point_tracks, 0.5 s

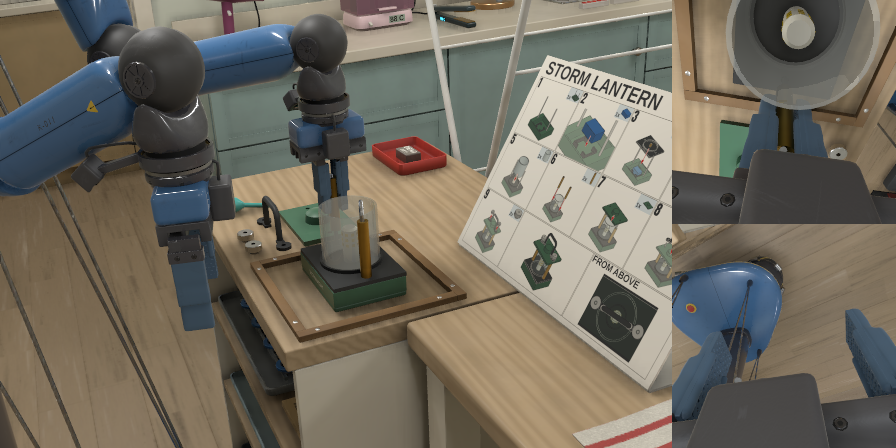R -135 67 817, 9 91 40, 10 39 -92, 94. L -4 -32 1158, 8 91 41, -94 21 -28, 14. Base. Camera 539, -8 -91 -40
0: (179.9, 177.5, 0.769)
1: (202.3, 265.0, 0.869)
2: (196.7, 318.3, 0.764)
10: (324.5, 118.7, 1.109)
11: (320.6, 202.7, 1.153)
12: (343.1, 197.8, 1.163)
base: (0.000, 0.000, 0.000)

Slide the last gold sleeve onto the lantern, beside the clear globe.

0: (180.1, 177.5, 0.769)
1: (202.4, 264.9, 0.869)
2: (196.8, 318.2, 0.765)
10: (325.9, 136.2, 1.119)
11: (316.9, 220.0, 1.161)
12: (349.7, 212.6, 1.175)
